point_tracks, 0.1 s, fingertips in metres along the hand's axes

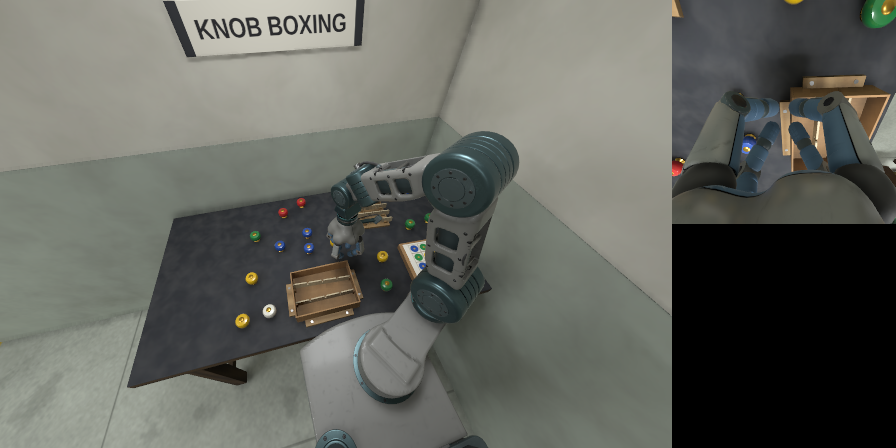R 29 87 762, -1 64 76, -54 64 -55, 25, tips 0 -22 157, 22 0 157, 0 22 157, -22 0 157. Base. Camera 741, 0 -64 -77
0: (345.4, 226.2, 0.670)
1: (347.0, 244.0, 0.774)
2: (340.1, 253.2, 0.750)
3 thumb: (0.000, -0.022, 0.157)
4 index: (0.022, 0.000, 0.157)
5 middle: (0.000, 0.022, 0.157)
6 ring: (-0.022, 0.000, 0.157)
base: (0.000, 0.000, 0.000)

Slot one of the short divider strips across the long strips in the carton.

0: (352.0, 213.9, 0.701)
1: (353.0, 232.4, 0.806)
2: (346.5, 240.9, 0.782)
4 index: (0.022, 0.000, 0.158)
